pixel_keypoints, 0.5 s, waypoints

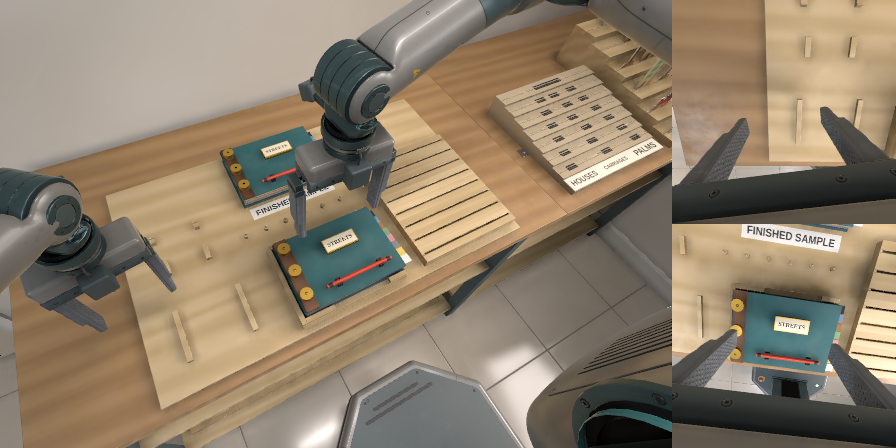R 3 -18 626, -6 53 84, 88 -36 30, 128. L -316 122 581, -5 53 84, 80 -49 36, 100. Base. Camera 695, 6 -53 -84

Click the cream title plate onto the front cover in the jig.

done
